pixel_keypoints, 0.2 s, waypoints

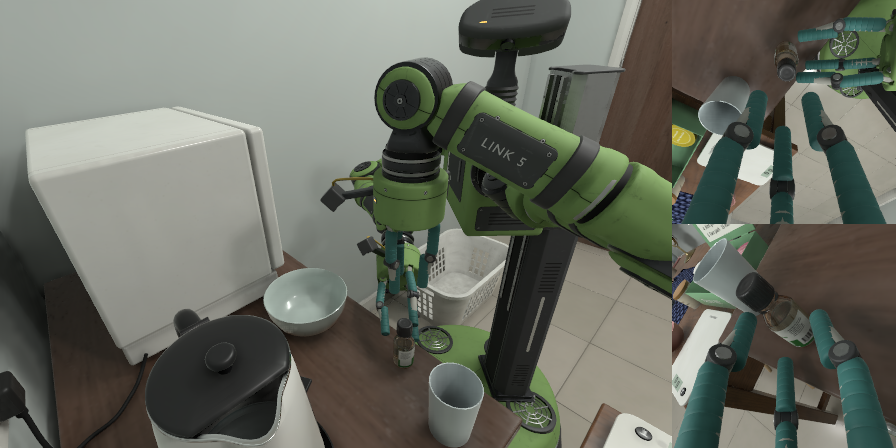R 110 165 538, -6 73 -69, -98 9 18, 47. L 93 70 448, 6 87 48, -22 -46 86, 31. Camera 1272, -6 -88 -48

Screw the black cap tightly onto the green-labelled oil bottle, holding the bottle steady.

R561533535586615541546618540 L571448496560557496576590495
